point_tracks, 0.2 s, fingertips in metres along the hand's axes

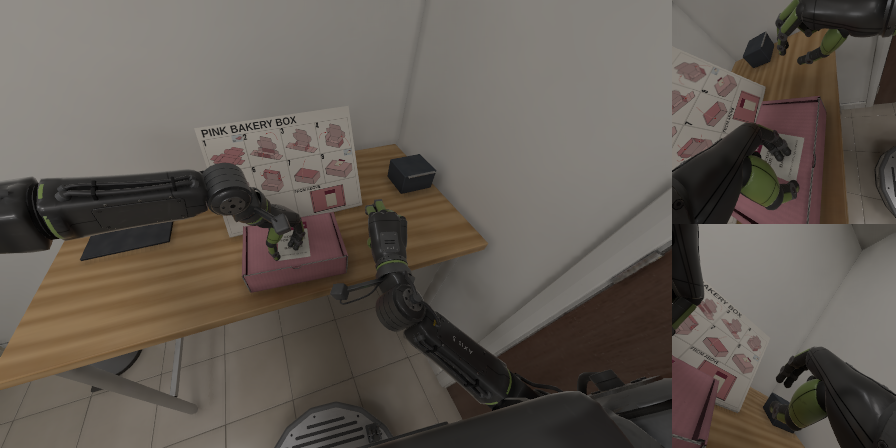R 84 -7 585, -3 -24 97, -3 -97 -24, 26, tips 15 26 124, 23 67 125, 6 68 125, -10 41 66, -22 39 59. L -117 59 576, -10 78 61, -59 45 -67, 36, tips 15 -22 124, 24 -72 125, 7 -72 126, -10 -40 66, -21 -39 60. Base. Head -12 47. Camera 1422, 0 -68 -73
0: (381.8, 234.7, 0.469)
1: (370.9, 229.4, 0.591)
2: (371.0, 210.2, 0.579)
3 thumb: (0.015, 0.026, 0.124)
4 index: (0.023, 0.067, 0.125)
5 middle: (0.006, 0.068, 0.125)
6 ring: (-0.010, 0.041, 0.066)
7 little: (-0.022, 0.039, 0.059)
10: (282.9, 205.3, 0.502)
11: (275.4, 254.8, 0.557)
12: (293.0, 242.4, 0.594)
13 thumb: (0.015, -0.022, 0.124)
14 index: (0.024, -0.072, 0.125)
15 middle: (0.007, -0.072, 0.126)
16 ring: (-0.010, -0.040, 0.066)
17 little: (-0.021, -0.039, 0.060)
base: (0.000, 0.000, 0.000)
head: (-0.212, 0.818)

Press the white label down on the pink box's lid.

0: (382.1, 234.9, 0.468)
1: (371.0, 229.5, 0.590)
2: (371.1, 210.3, 0.578)
3 thumb: (0.015, 0.027, 0.125)
7 little: (-0.021, 0.039, 0.058)
10: (283.4, 210.5, 0.492)
11: (275.7, 260.3, 0.547)
12: (293.5, 247.4, 0.584)
15 middle: (0.007, -0.072, 0.125)
